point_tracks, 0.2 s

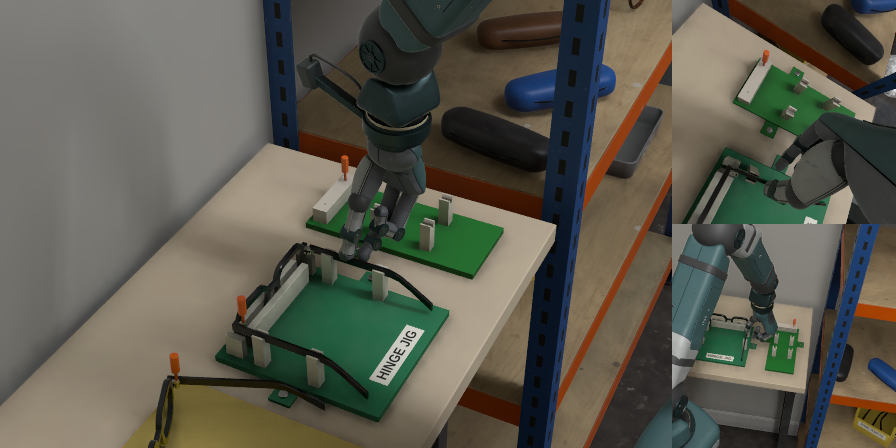R 23 24 1144, -42 89 18, 55 9 83, 7, tips 15 31 125, 15 63 126, 6 43 74. Camera 775, -3 -79 -62
0: (407.8, 140.7, 1.122)
1: (350.2, 246.0, 1.132)
2: (364.4, 247.8, 1.155)
3: (0.015, 0.031, 0.125)
4: (0.015, 0.063, 0.126)
5: (0.006, 0.043, 0.074)

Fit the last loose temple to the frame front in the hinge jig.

0: (404.5, 142.3, 1.125)
1: (347.2, 247.2, 1.136)
2: (361.3, 249.0, 1.159)
